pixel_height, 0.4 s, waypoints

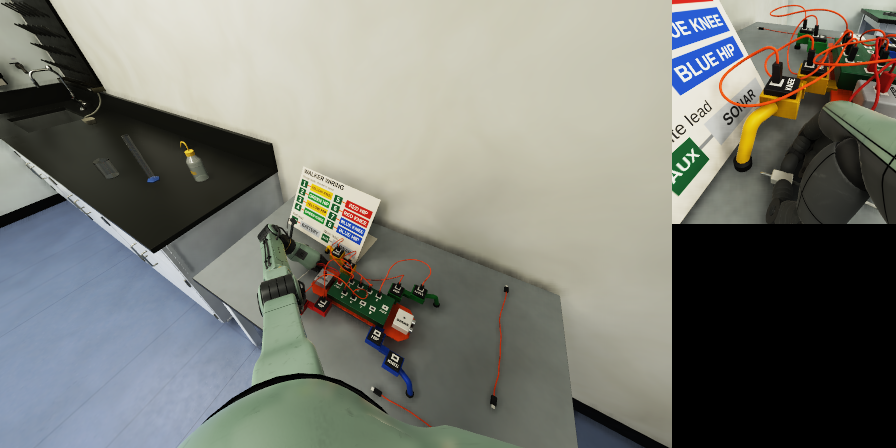R -76 809 612, 28 87 42, 80 3 -60, 1, tips 22 41 129, 25 69 131, 8 52 89, -13 48 80. Base. Head -24 44. Camera 807, 0 69 72, 100 0 0

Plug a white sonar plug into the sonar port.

R315254029500499500499t501507497i501493497m501500493r500500494 B500500500
